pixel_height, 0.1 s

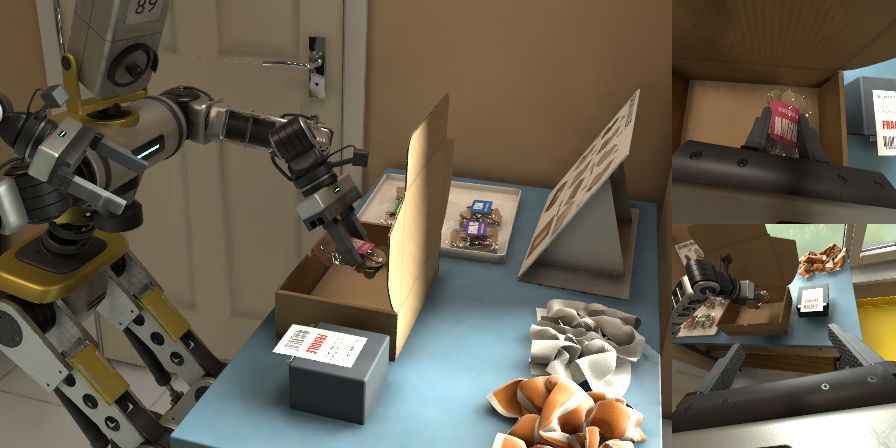R -289 440 1074, 87 50 0, -5 8 -100, 110. L 45 596 1174, 52 81 -28, -48 1 -88, 32. Base. Camera 717, 0 42 91, 100 -1 0

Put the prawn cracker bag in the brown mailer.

R126183276500500500500 L360282072499501500499 B500500500
